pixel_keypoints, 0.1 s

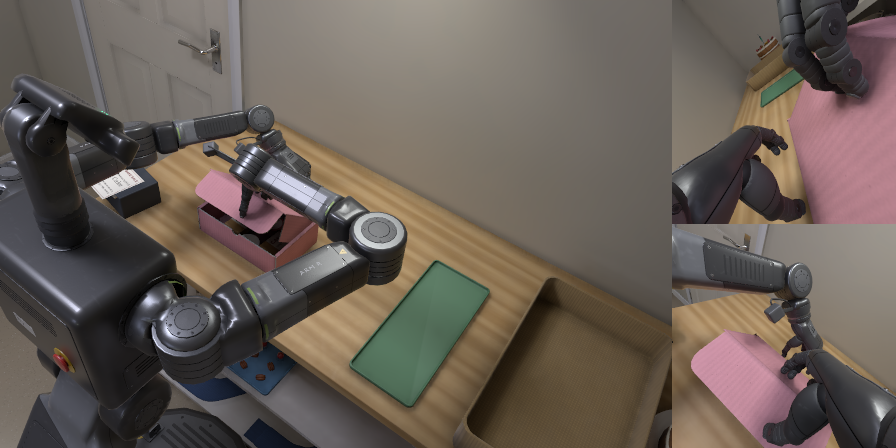R -193 -52 1250, -29 65 70, 35 -61 71, 73, tips 15 3 124, 23 91 125, 7 90 125, -10 40 66, -21 39 60. L -113 -67 1416, -2 77 64, -88 -32 35, 73, tips 15 -3 124, 24 -90 126, 6 -91 126, -10 -40 66, -22 -39 59. Base. Camera 1893, 9 -71 -70

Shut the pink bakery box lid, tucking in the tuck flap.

R426409499t500500500i500500500m500500500r499500500l500500500 L455403500441451501472469499t500500500i500500500m500500500r500500500l500500500 B500500500
